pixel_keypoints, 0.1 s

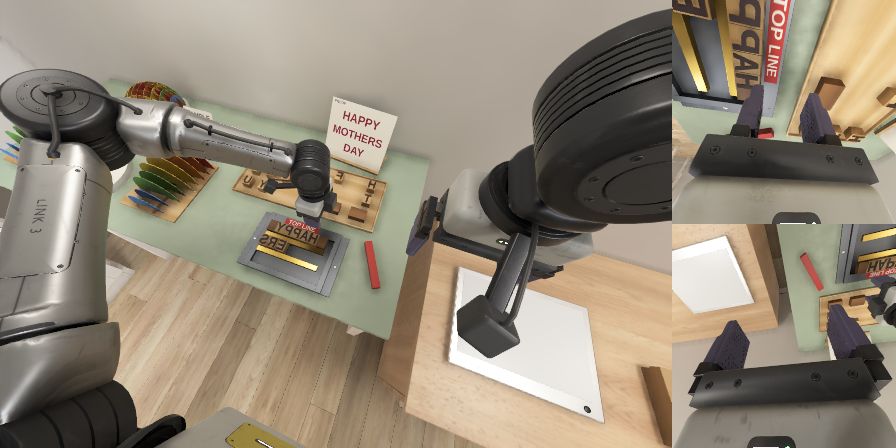R 146 34 263, 0 47 88, -93 -31 17, 94. L -48 -25 571, -1 47 88, 34 -83 45, 45. Camera 567, 0 -47 -88

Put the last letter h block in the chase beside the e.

R703450504 L498422535502453528493483530
